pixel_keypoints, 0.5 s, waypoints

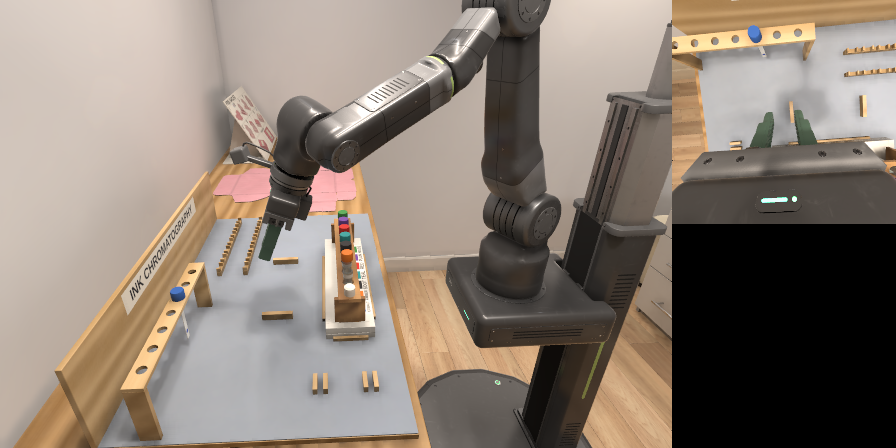R -119 40 704, -35 84 43, -3 -46 88, 29. Base. Camera 539, -3 -89 -46

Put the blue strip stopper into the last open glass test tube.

R364481456344585457354560460 B500500500
